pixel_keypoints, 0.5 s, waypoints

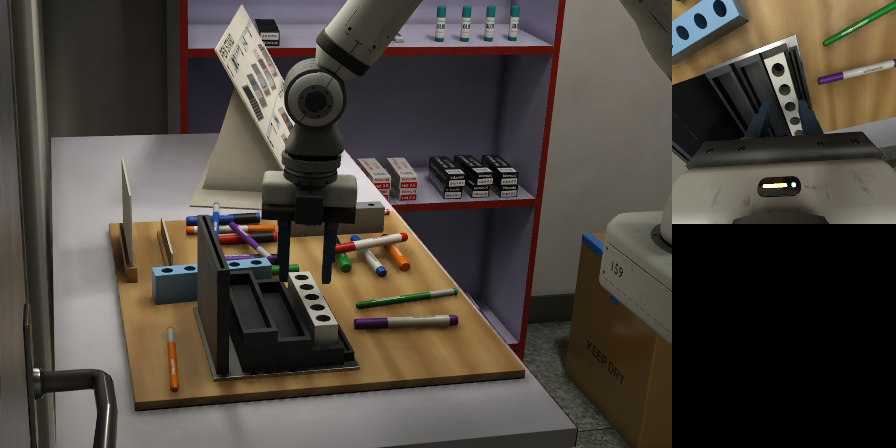R -37 58 1342, -6 93 35, 100 5 4, 41. Base. Camera 630, 4 -93 -36

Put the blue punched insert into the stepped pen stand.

R430388534409514545447531522 B500500500
